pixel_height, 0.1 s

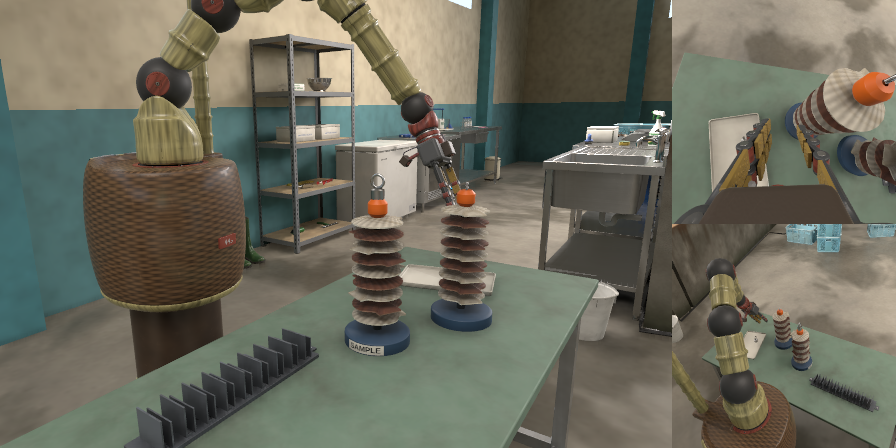R 294 251 1183, 31 88 -36, -50 -17 -85, 42. Base. Camera 490, 0 24 97, 100 2 0

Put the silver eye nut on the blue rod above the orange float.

R456215215504481510500 B500500500
